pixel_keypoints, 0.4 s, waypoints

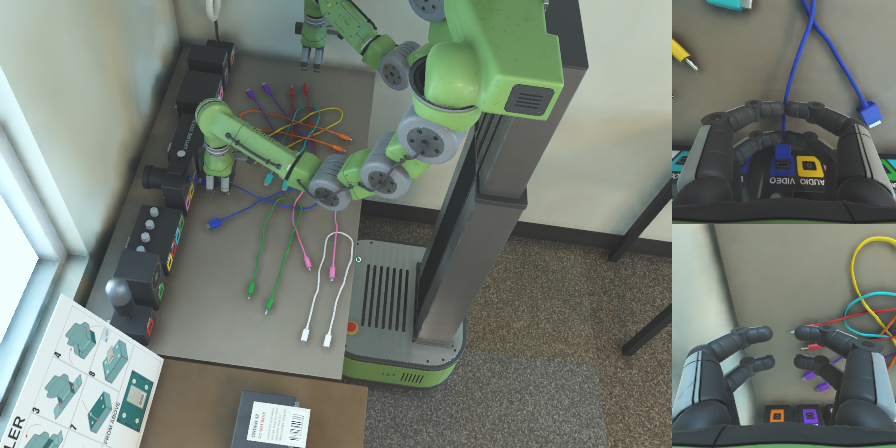R -68 -463 1841, -8 56 82, -12 82 -57, 21, tips 18 -18 131, 18 18 131, -18 18 131, -18 -18 131. L -290 -100 1632, -8 54 84, -11 83 -55, 0, tips 19 7 131, 18 -7 132, -18 -8 131, -18 7 131. Base. Camera 1337, 8 -56 -82

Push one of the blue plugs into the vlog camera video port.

R478210500477255499475266501t500500500i500500499m500500499r500500499 L378395501381446498383433501t500495497i500507496m500506497r500493496 B500500500
